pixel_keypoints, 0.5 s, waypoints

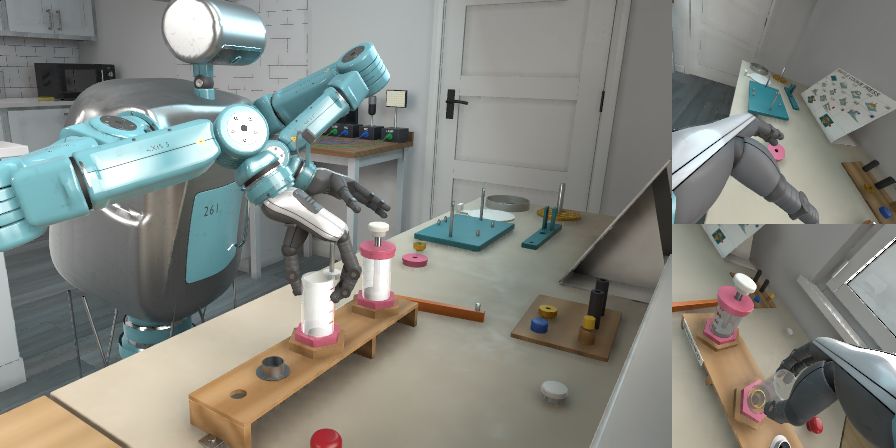R -24 85 725, -3 96 27, 97 9 -22, 37, tips 15 20 124, 24 72 125, 6 73 125. L 69 -31 1102, 68 58 -44, -54 0 -84, 96, tips 15 12 123, 21 -106 124, 4 -106 125. Base. Camera 400, 2 -96 -27

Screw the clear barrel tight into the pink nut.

R483464498469584521496606474t500499500i500502500m500501500 L493427500 B500500500
